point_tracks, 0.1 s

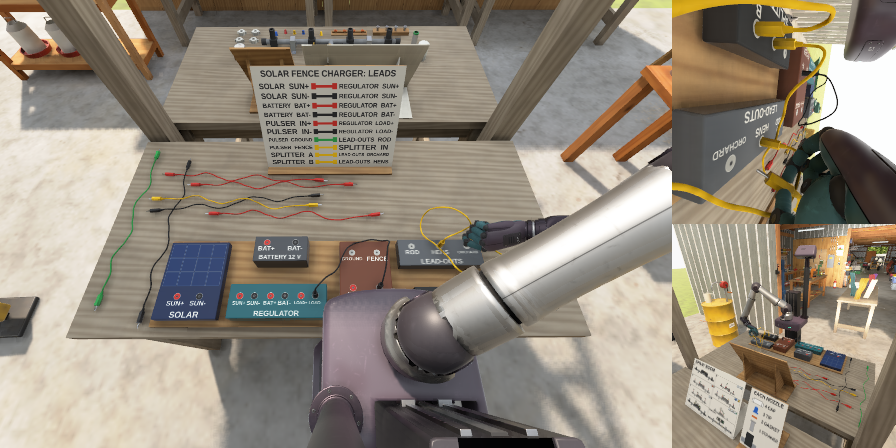R 367 17 772, -40 -31 86, -86 45 -24, 0, tips 18 36 105, 19 57 107, 6 45 62, -10 43 56, -22 42 51. Base. Head 0 62. Camera 1643, 0 -47 -88
0: (507.5, 245.6, 0.668)
1: (469.9, 227.5, 0.774)
2: (464.5, 230.8, 0.770)
3: (0.018, 0.036, 0.105)
4: (0.019, 0.057, 0.107)
5: (0.006, 0.045, 0.062)
6: (-0.010, 0.043, 0.056)
7: (-0.022, 0.042, 0.051)
base: (0.000, 0.000, 0.000)
head: (-0.001, 1.081)

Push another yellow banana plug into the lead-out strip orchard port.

0: (505.9, 245.6, 0.672)
1: (468.7, 227.6, 0.778)
2: (463.3, 230.8, 0.773)
3: (0.021, 0.060, 0.089)
4: (0.024, 0.035, 0.091)
5: (0.007, 0.045, 0.062)
6: (-0.010, 0.043, 0.055)
7: (-0.021, 0.042, 0.051)
